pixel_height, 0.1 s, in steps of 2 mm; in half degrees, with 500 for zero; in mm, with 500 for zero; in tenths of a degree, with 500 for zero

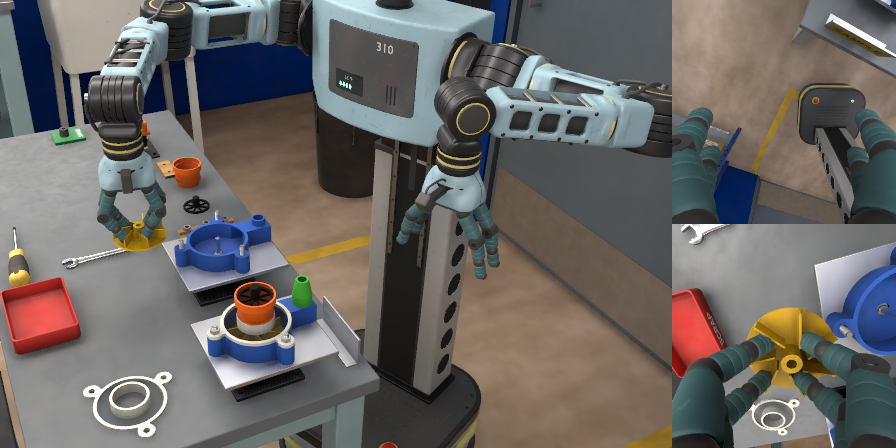R -300 685 1040, 1 100 0, 97 -1 23, 18, tips 18 -15 131, 19 20 131, -19 16 131, -19 -18 131. L 182 637 933, 1 100 0, -78 0 62, 112, tips 19 66 131, 19 -66 131, -19 -66 131, -19 66 131. Base. Camera 1682, 2 54 84, 100 -3 0

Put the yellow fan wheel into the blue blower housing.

R139222501500500501485t500506498i500487496m500491497r500512496 L453245523500500501500 B465523501
